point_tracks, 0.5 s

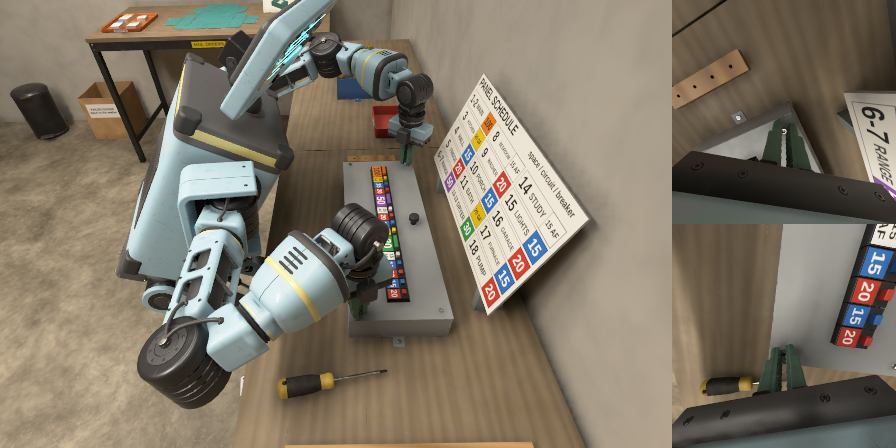R 44 164 748, 3 73 68, 93 -27 25, 8. L 202 -184 1116, 3 72 69, 78 42 -46, 8. Base. Camera 1565, -2 -73 -68
0: (358.1, 267.2, 0.666)
1: (351.0, 310.2, 0.745)
2: (364.2, 305.5, 0.752)
10: (409.9, 121.5, 1.033)
11: (409.6, 160.8, 1.110)
12: (401.2, 157.5, 1.123)
base: (0.000, 0.000, 0.000)

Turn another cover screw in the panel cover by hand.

0: (358.9, 267.8, 0.668)
1: (354.5, 305.4, 0.755)
2: (362.3, 311.2, 0.745)
10: (410.5, 122.8, 1.036)
11: (405.3, 162.1, 1.113)
12: (406.3, 158.2, 1.127)
